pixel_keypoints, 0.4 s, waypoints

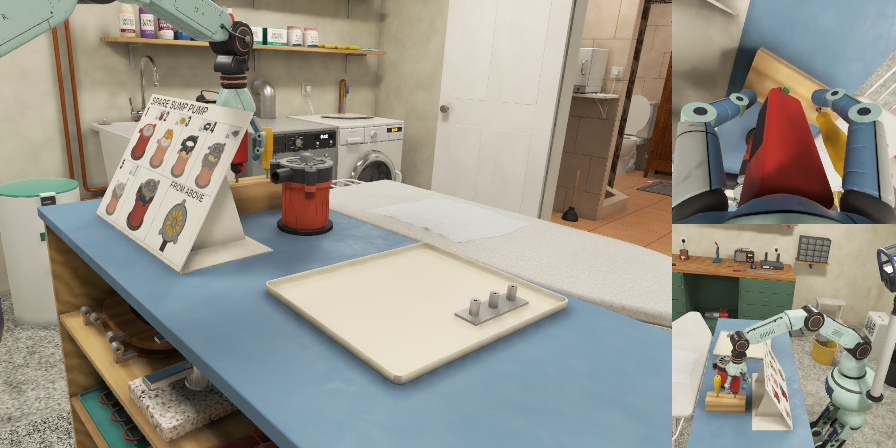R -228 -167 1204, 0 93 36, 78 -22 59, 70, tips 0 -43 147, 37 22 147, -37 22 147. Base. Camera 358, 4 -95 -31

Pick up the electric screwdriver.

R399316500389397506415391495t500512500i490494500m510494500 B500500500
